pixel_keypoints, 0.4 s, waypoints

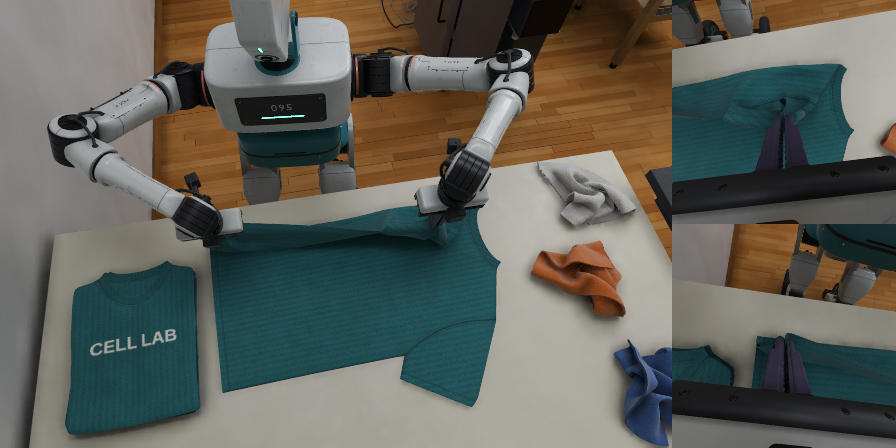R -262 19 1102, -4 12 99, 99 -15 6, 3. L 221 -8 1047, -1 31 95, 99 -15 6, 5. Base. Camera 1871, -2 -46 -89

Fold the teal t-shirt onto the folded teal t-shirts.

R380536506387529506394527505 L613513514603523517595524517 B500500500
